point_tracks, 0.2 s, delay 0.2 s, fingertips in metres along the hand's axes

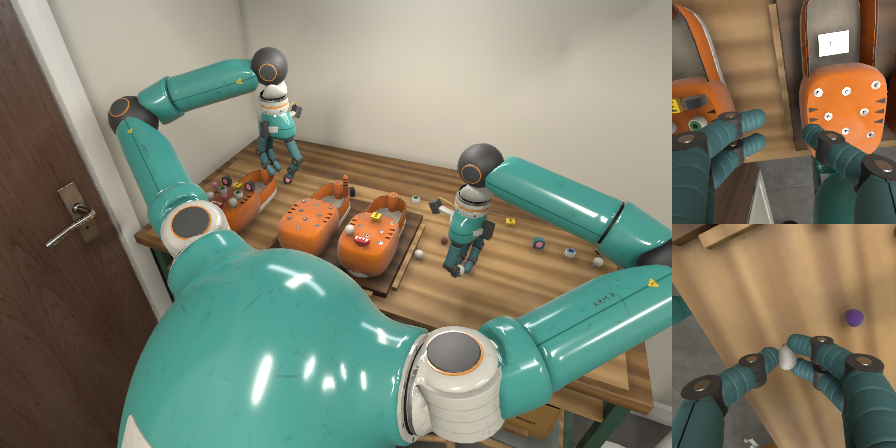R 244 87 824, 3 78 62, 68 -47 55, 7, tips 0 -12 145, 12 11 146, -12 13 146. L -125 -124 958, 2 78 62, 82 34 -47, 30, tips 0 24 145, 12 -23 146, -12 -23 146. Base. Camera 678, -3 -78 -62
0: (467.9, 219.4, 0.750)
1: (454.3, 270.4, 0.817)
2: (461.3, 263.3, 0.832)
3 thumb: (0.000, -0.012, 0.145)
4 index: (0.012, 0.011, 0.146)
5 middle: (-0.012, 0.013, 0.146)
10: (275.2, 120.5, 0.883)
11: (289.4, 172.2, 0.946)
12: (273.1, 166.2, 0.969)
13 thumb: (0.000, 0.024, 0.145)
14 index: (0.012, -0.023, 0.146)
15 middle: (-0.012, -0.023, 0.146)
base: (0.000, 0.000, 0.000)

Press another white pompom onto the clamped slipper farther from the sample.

0: (421.1, 191.3, 0.757)
1: (413.6, 243.7, 0.825)
2: (417.4, 237.9, 0.839)
3 thumb: (0.000, -0.004, 0.142)
4 index: (0.012, 0.004, 0.144)
5 middle: (-0.012, 0.006, 0.143)
10: (275.2, 120.4, 0.883)
11: (289.6, 172.2, 0.946)
12: (273.1, 166.1, 0.969)
13 thumb: (0.000, 0.024, 0.146)
